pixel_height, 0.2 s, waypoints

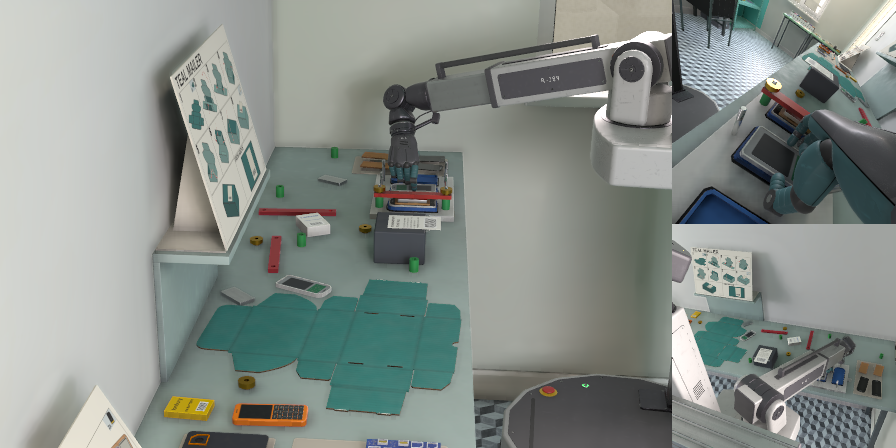R 196 914 2562, 13 99 -1, -7 0 -100, 20, tips 16 19 107, 17 77 105, 7 32 70, -7 29 64, -17 31 57. Base. Camera 941, 0 37 93, 100 0 0

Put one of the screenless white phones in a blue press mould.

R413189025500500500486t500503499i500497499m500500500r500500499l501500500 B500500500
